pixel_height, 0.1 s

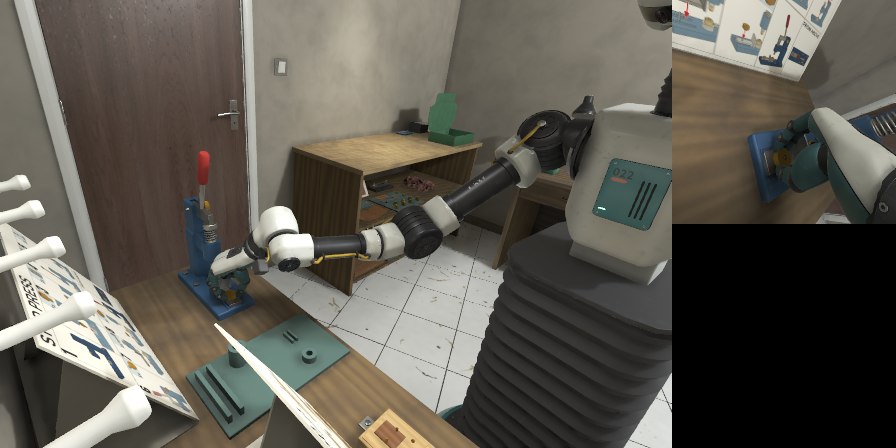R -214 516 677, -7 99 14, -100 -7 0, 16, tips 7 30 123, 24 57 124, 8 65 125, -10 40 58, -21 40 52. Base. Camera 559, 3 42 90, 100 -7 0

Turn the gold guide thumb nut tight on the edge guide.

R229292044501505500484t518537483i497488495m497478490r500501499l500501499 B500500500
